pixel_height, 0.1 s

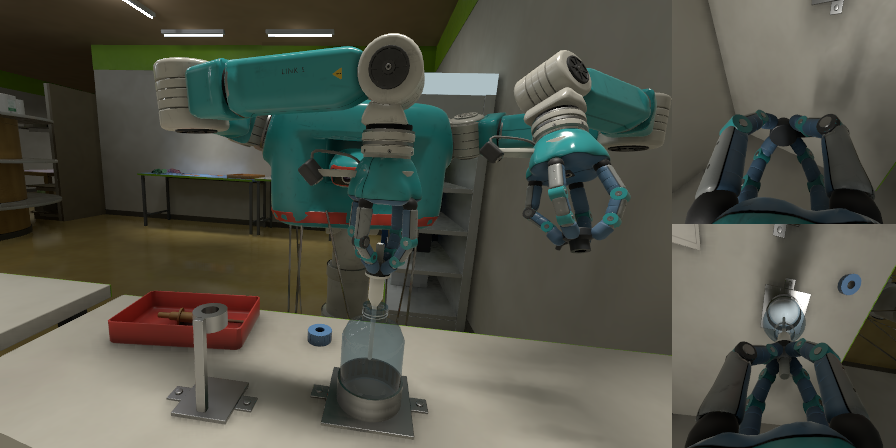R 58 117 378, 0 100 0, 66 0 75, 9, tips 0 -11 122, 11 0 122, 0 11 122, -11 0 123. L 282 66 363, -5 86 -51, -62 38 69, 23, tips 0 17 123, 18 0 122, 0 -19 122, -19 0 122. Base. Camera 309, 1 19 98, 100 -5 0

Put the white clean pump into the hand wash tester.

R376280168500500500491t500516490i475500482m500474481r526500481 L575232244500500500485t501485492i478496487m503524487r521496489 B500500500
